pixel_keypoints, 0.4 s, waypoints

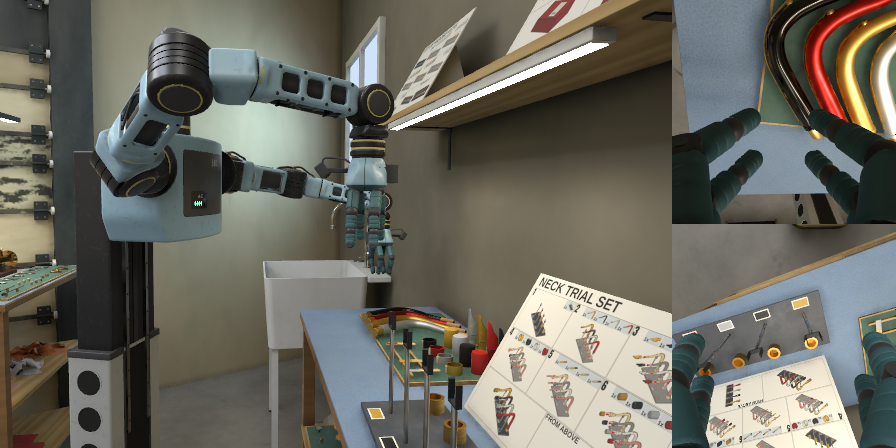R 52 21 872, -1 100 7, 17 -7 98, 112, tips 19 -66 131, 19 66 131, -19 66 131, -19 -66 131. L 148 150 1665, -1 100 -6, 28 -6 -96, 34, tips 19 25 131, 19 -25 131, -19 -25 131, -19 25 131. Base. Camera 427, 1 -100 -7

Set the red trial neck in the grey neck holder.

R530412501524522500533512500 L544512500547567500541566500t500500499i500500500m500500500r500500500 B498559419
